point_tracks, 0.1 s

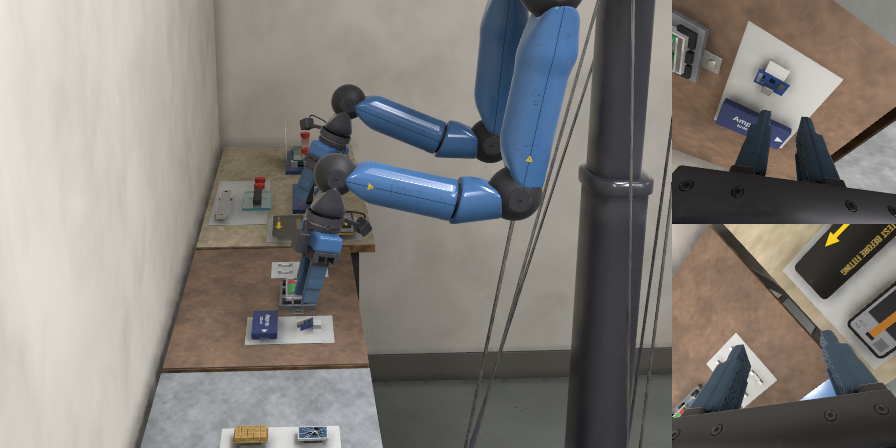R -54 -67 2296, -37 88 30, 50 -8 86, 73. L -53 123 1857, -23 94 25, 36 32 -88, 28. Base. Camera 751, -1 -95 -30
0: (330.2, 144.0, 2.260)
1: (299.4, 194.0, 2.256)
2: (321.3, 191.6, 2.336)
10: (320.9, 229.0, 1.827)
11: (310.2, 296.7, 1.836)
12: (301.3, 286.6, 1.878)
base: (0.000, 0.000, 0.000)

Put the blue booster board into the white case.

10: (314.9, 230.1, 1.842)
11: (303.2, 296.8, 1.854)
12: (300.7, 287.0, 1.899)
